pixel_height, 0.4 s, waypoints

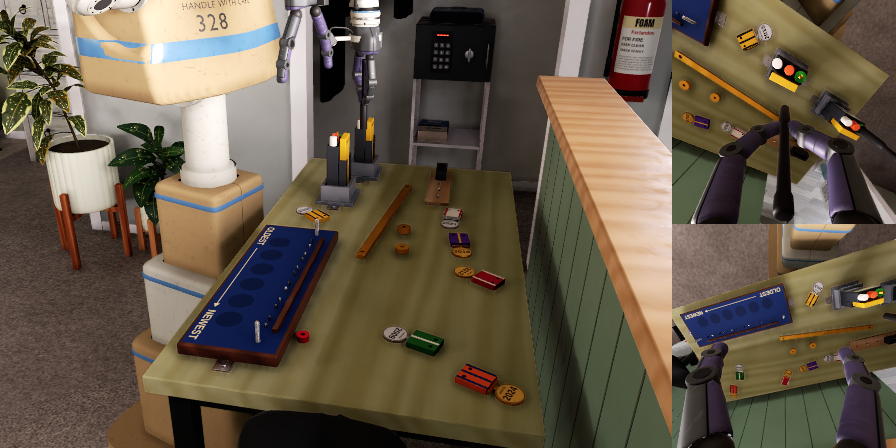R -49 200 1082, 0 100 0, 50 0 87, 126, tips 0 -74 146, 0 74 147. L 62 306 1316, 1 100 -1, -32 1 95, 5, tips 0 11 145, 0 -10 146. Base. Camera 533, 0 42 91, 100 -1 0

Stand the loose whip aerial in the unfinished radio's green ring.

R305066333500500500500 L336094230500485501495t500485493i500521489 B500500500
